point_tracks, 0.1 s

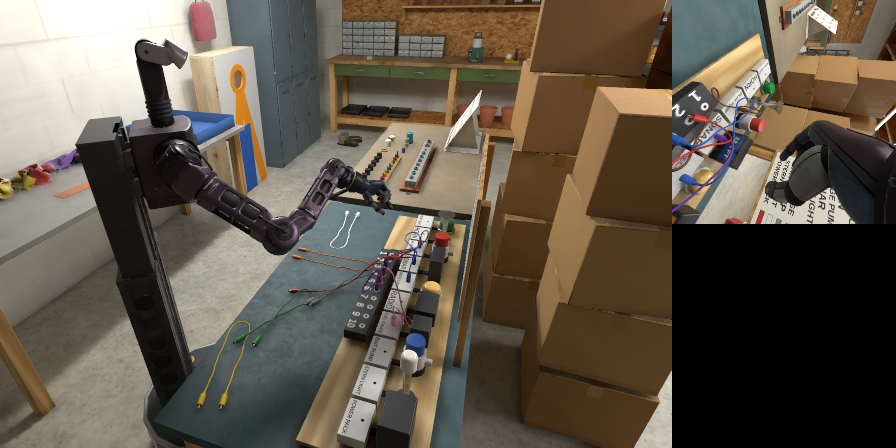R 153 -45 1250, 60 79 -14, 64 -37 67, 18, tips 12 18 105, 13 61 106, 5 36 62, -9 34 56, -18 33 50. Base. Camera 838, -2 -87 -50
0: (361.1, 177.9, 1.268)
1: (381.4, 210.3, 1.238)
2: (388.4, 206.1, 1.263)
3: (0.012, 0.018, 0.105)
4: (0.013, 0.061, 0.106)
5: (0.005, 0.036, 0.062)
6: (-0.009, 0.034, 0.056)
7: (-0.018, 0.033, 0.050)
base: (0.000, 0.000, 0.000)

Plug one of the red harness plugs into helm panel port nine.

0: (360.9, 177.9, 1.267)
1: (381.3, 210.3, 1.238)
2: (388.2, 206.1, 1.263)
3: (0.013, 0.018, 0.105)
5: (0.005, 0.037, 0.062)
6: (-0.009, 0.034, 0.055)
base: (-0.022, -0.024, -0.001)
